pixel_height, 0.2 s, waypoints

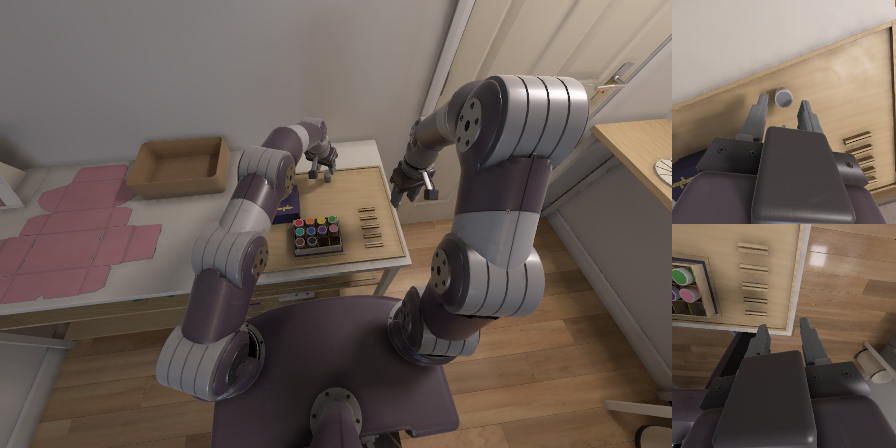R 191 565 423, -1 100 1, 92 0 40, 44. L -36 657 630, 12 95 29, 92 0 -39, 44. Base. Camera 746, 0 86 51, 100 0 0

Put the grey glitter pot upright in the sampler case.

R402198180 L325169079 B500500500
